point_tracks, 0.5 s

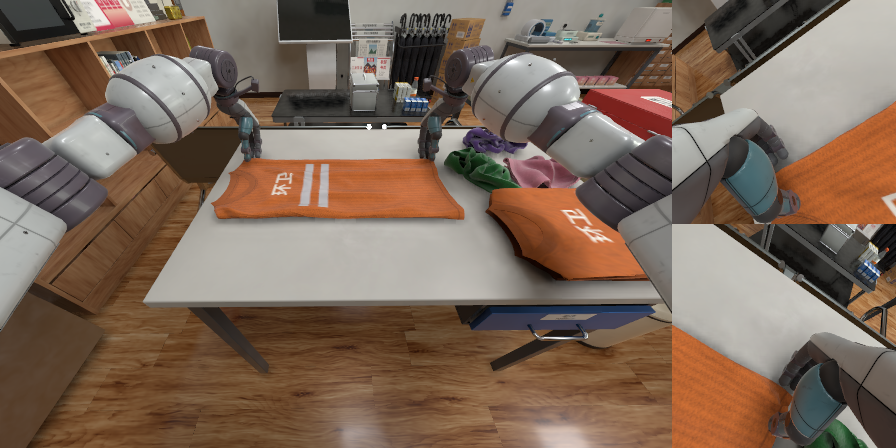R 312 -238 759, 0 92 39, 0 -39 92, 48, tips 21 24 153, 29 90 155, 6 94 155. L -286 -235 759, 0 92 39, 0 39 -92, 53, tips 21 -21 153, 29 -95 154, 6 -95 155. Base. Head 0 46. Camera 1217, 0 -70 -72
0: (433.2, 113.4, 0.712)
1: (431.1, 153.9, 0.728)
2: (423.5, 151.8, 0.790)
3: (0.021, 0.024, 0.153)
4: (0.029, 0.090, 0.155)
5: (0.006, 0.094, 0.155)
10: (245.1, 114.2, 0.712)
11: (246.6, 154.6, 0.725)
12: (254.2, 152.5, 0.793)
13: (0.021, -0.021, 0.153)
14: (0.029, -0.095, 0.154)
15: (0.006, -0.095, 0.155)
base: (0.000, 0.000, 0.000)
head: (-0.001, 0.800)

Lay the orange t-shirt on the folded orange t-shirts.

0: (433.5, 112.6, 0.711)
1: (431.6, 153.2, 0.725)
2: (423.5, 151.0, 0.791)
3: (0.021, 0.021, 0.153)
4: (0.029, 0.094, 0.155)
10: (245.2, 113.4, 0.712)
11: (246.5, 153.9, 0.725)
12: (254.2, 151.8, 0.791)
13: (0.021, -0.022, 0.153)
14: (0.029, -0.094, 0.155)
15: (0.006, -0.095, 0.154)
